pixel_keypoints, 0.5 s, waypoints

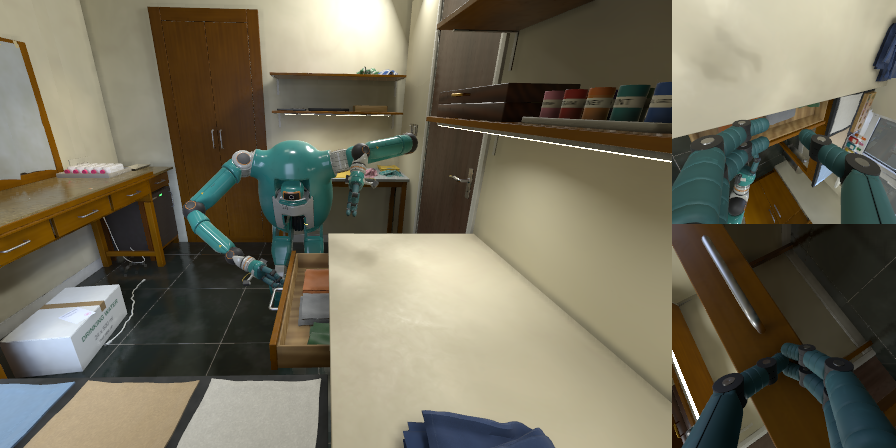R -207 224 1167, 87 41 -27, -5 64 77, 0, tips 0 -3 144, 12 5 146, -12 5 145. L 59 -50 1118, -15 96 -23, 3 -23 -97, 32, tips 0 25 145, 12 -24 146, -12 -24 147. Base. Camera 1347, 1 -93 -36

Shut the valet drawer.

R432565501457584501458587501t500501500i500500500m500501501 L519433500516476505514480495t500500500i500500500m500500500 B500500500
